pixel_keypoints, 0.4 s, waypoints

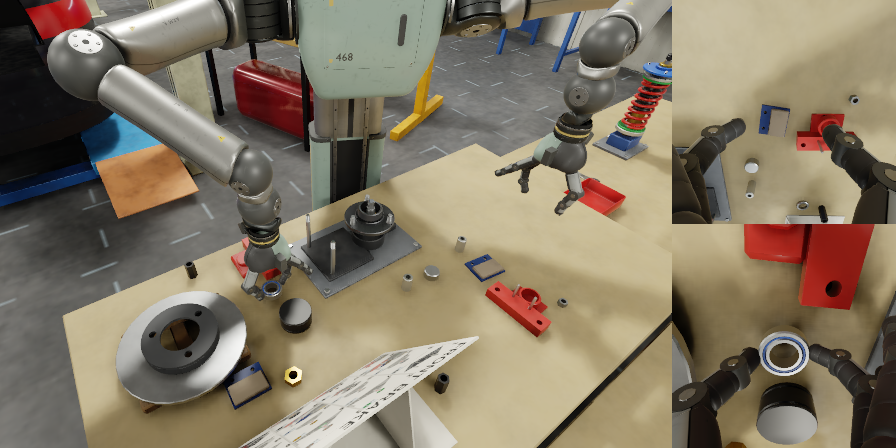R -140 135 855, -2 74 67, 72 -46 52, 40, tips 0 -30 145, 23 86 141, 0 28 146, -23 89 140. L 442 -58 843, 1 74 67, 53 57 -63, 68, tips 0 44 145, 23 -102 129, 0 -42 147, -23 -103 129. Base. Camera 707, 1 -74 -67

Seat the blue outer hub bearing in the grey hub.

R431497453428569462446552454t500515496i500496502m500478494r500494503 L725385500721473503688443498t500500500i500501501m500500499r500502501 B500500500
